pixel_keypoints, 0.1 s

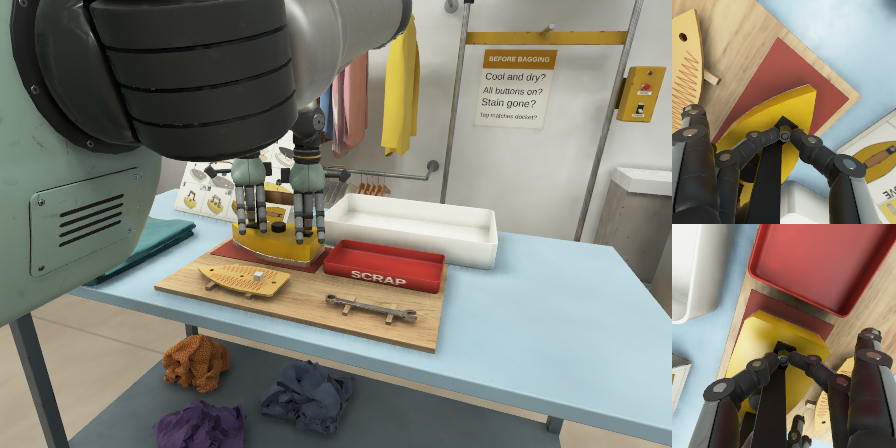R -66 1 903, -2 94 35, 15 35 -93, 8, tips 0 -14 145, 23 84 143, 0 12 147, -23 85 142. L -204 -17 946, -1 94 35, -24 -35 91, 9, tips 0 15 145, 23 -87 141, 0 -12 146, -23 -82 143. Base. Camera 417, 3 -94 -35

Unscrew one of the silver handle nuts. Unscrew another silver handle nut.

R470423500470497496471502504t500509497i500505496m500485494r500504497 L412415500415486495415490504t500495498i500495497m500505498r500497498 B500500500
